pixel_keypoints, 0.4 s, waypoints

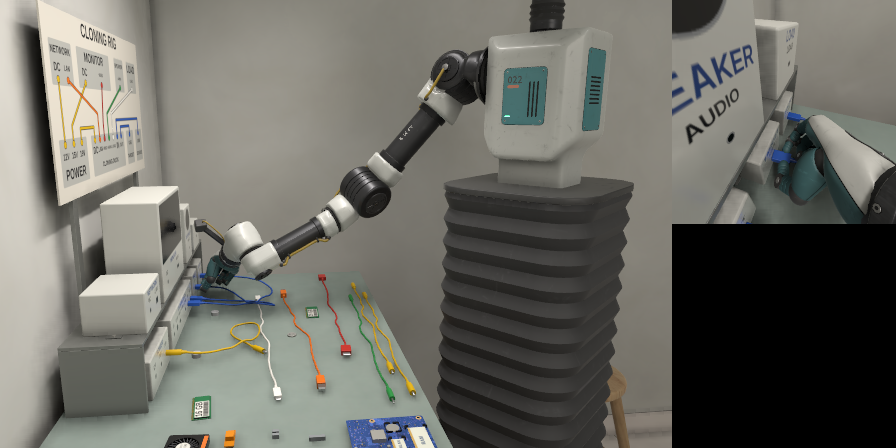R -342 166 1369, -54 83 15, -9 -24 97, 4, tips 15 33 107, 18 59 109, 7 45 62, -11 43 56, -22 42 51. Base. Camera 470, 0 -98 -21

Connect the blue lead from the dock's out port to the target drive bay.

R390537499365596501366593496t501507497i501492496m500499501r500500499l501499500 B500500500
